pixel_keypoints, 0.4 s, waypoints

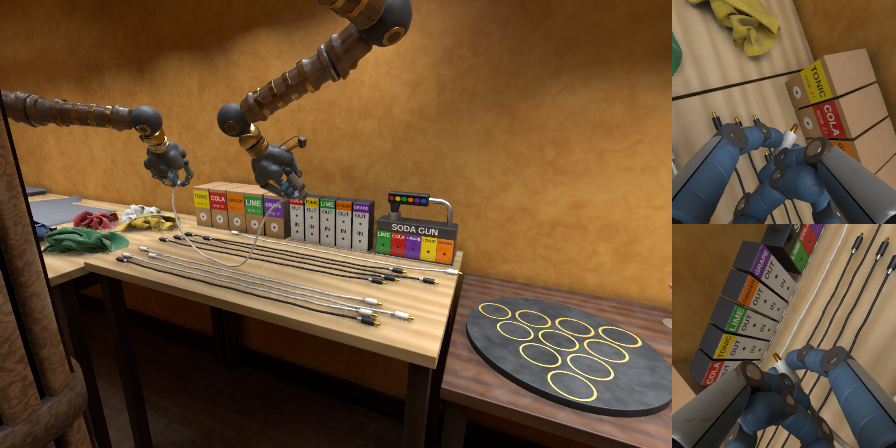R -113 -87 1013, 49 60 63, -57 77 -29, 0, tips 0 22 143, 15 1 178, 0 -24 106, -14 0 178. L -569 -146 1211, -8 54 84, -7 -84 53, 0, tips 0 -21 145, 13 -2 177, 0 23 110, -16 1 178. Base. Camera 429, 1 -96 -29

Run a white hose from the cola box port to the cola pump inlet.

R423432538443466552440473549t500510484i482499490m500499507r518501490 L327418508347448506345454506t500489483i483502488m500503503r517500490 B500500500
